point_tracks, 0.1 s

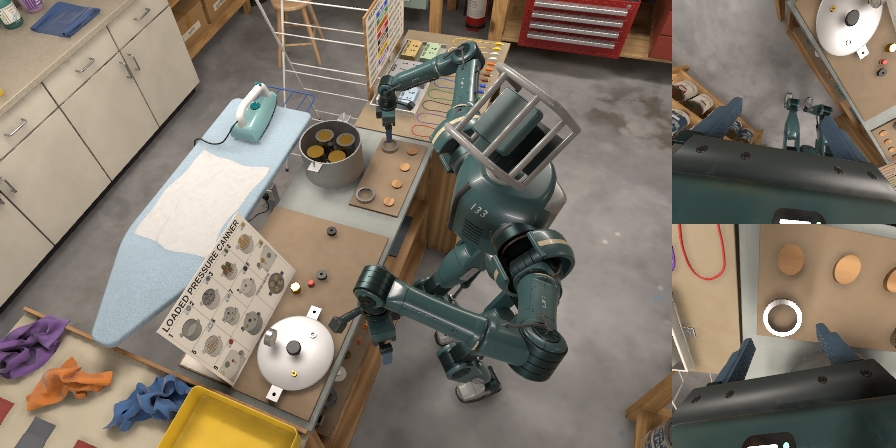R 203 -359 1887, 11 60 79, -4 80 -60, 86. L 92 236 1051, 11 59 80, -23 -77 60, 110. Base. Camera 1409, -11 -60 -79
0: (387.1, 105.3, 1.792)
1: (387.4, 120.7, 1.919)
2: (388.2, 139.5, 1.855)
10: (375.1, 307.3, 0.956)
11: (369.5, 306.6, 1.090)
12: (386.4, 361.2, 1.012)
base: (0.000, 0.000, 0.000)

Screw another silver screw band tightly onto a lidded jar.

0: (388.3, 111.1, 1.815)
1: (387.9, 125.9, 1.942)
2: (390.1, 144.6, 1.878)
10: (374.9, 307.4, 0.956)
11: (369.3, 306.7, 1.091)
12: (386.3, 361.3, 1.012)
